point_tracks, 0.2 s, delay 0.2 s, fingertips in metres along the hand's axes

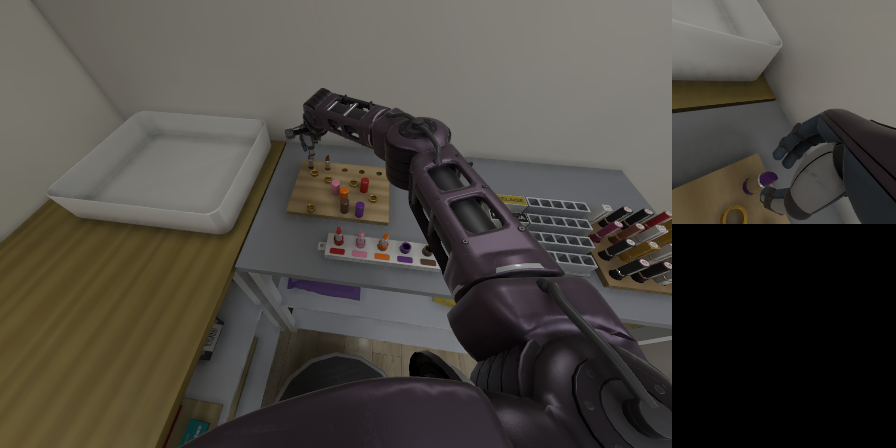R -79 -216 710, 0 58 81, -38 -75 54, 27, tips 13 20 104, 20 59 105, 5 59 105, -8 34 56, -18 33 50. Head -14 54. Camera 529, 0 -58 -81
0: (304.1, 111.8, 0.613)
1: (310.9, 155.3, 0.697)
2: (305.9, 146.0, 0.723)
3 thumb: (0.013, 0.020, 0.104)
4 index: (0.020, 0.059, 0.105)
5 middle: (0.005, 0.059, 0.105)
6 ring: (-0.008, 0.034, 0.056)
7 little: (-0.018, 0.033, 0.050)
head: (-0.250, 0.950)

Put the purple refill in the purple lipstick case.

0: (305.1, 121.9, 0.636)
1: (311.6, 162.7, 0.721)
2: (306.7, 153.5, 0.746)
3 thumb: (0.012, 0.020, 0.104)
4 index: (0.020, 0.060, 0.105)
5 middle: (0.006, 0.059, 0.105)
7 little: (-0.017, 0.033, 0.049)
